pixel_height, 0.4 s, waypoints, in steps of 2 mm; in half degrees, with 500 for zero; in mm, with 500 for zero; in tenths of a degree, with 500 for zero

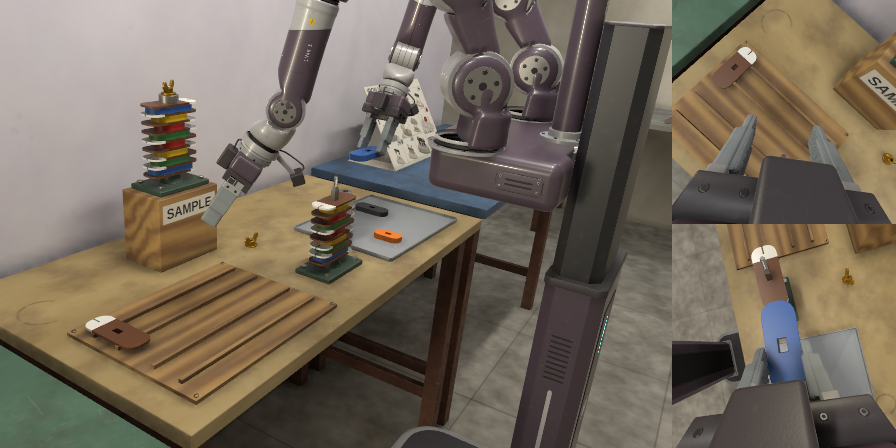R 105 316 1348, -28 87 -40, -80 1 60, 41. L -189 370 1010, -53 85 0, -1 0 100, 65. Base. Camera 1347, 2 35 94, 100 -7 0

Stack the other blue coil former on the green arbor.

R342158514499491500460 L153270448500543500500 B500500500
